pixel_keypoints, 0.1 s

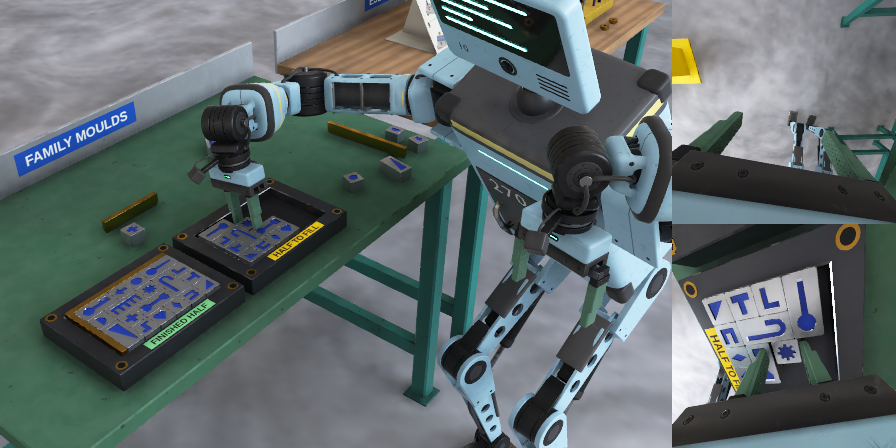R -178 -9 1649, 15 87 46, -77 -19 61, 44. L 296 95 1123, 0 82 57, -60 -46 65, 110. Base. Camera 997, 0 -82 -57

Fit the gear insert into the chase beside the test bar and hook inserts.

R400410499422495500402488498 L728495500 B500500500
